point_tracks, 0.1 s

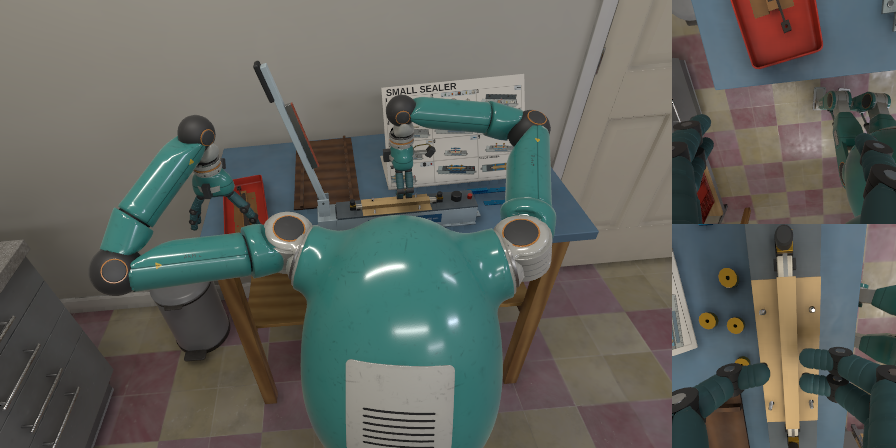R 176 -89 1174, 10 74 66, 5 66 -75, 23, tips 0 -20 129, 12 20 131, -12 20 131. L -258 -4 1024, 8 75 66, 99 2 -14, 126, tips 0 75 145, 12 -74 147, -12 -74 147. Base. Camera 826, -8 -75 -66
0: (400.6, 151.6, 1.095)
1: (399.4, 185.0, 1.190)
2: (402.1, 194.7, 1.158)
3: (0.000, -0.020, 0.129)
4: (0.012, 0.020, 0.131)
5: (-0.012, 0.020, 0.131)
10: (210.9, 179.4, 0.945)
11: (254.7, 221.8, 1.014)
12: (194.8, 220.8, 1.034)
13: (0.000, 0.075, 0.145)
14: (0.012, -0.074, 0.147)
15: (-0.012, -0.074, 0.147)
base: (0.000, 0.000, 0.000)

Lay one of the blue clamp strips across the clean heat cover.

0: (417.8, 142.5, 1.102)
1: (415.3, 177.6, 1.194)
2: (417.7, 185.0, 1.168)
3: (0.000, -0.016, 0.129)
4: (0.012, 0.016, 0.131)
5: (-0.012, 0.015, 0.131)
10: (210.9, 179.3, 0.944)
11: (254.7, 221.6, 1.014)
12: (194.8, 220.6, 1.033)
